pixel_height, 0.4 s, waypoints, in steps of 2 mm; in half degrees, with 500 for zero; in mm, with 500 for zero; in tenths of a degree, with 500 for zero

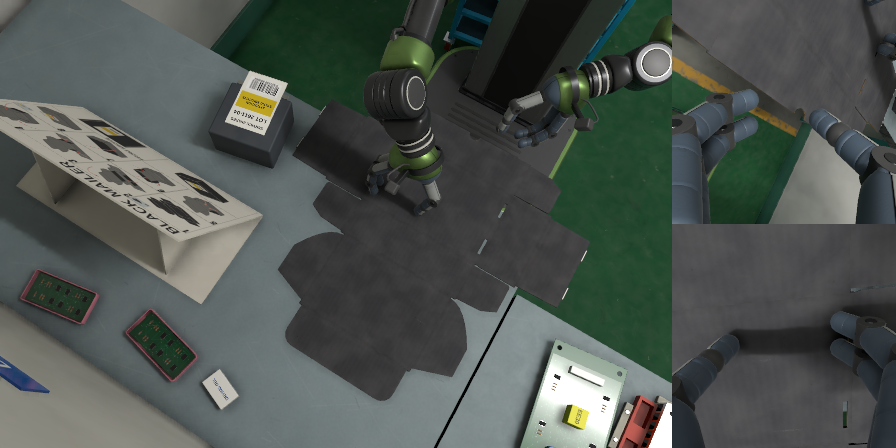R 126 991 388, -15 97 -18, -85 -3 53, 72, tips 0 -45 145, 12 44 147, -12 45 146. L 342 966 507, -61 75 -28, -78 -62 5, 40, tips 0 29 145, 12 -28 147, -12 -28 147. Base. Camera 1812, 1 95 32, 100 -1 0

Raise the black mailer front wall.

R397196406501500500499t500499500i500501500m500498501 L509136413500500500501t500500500i500500500m500500500 B500500500
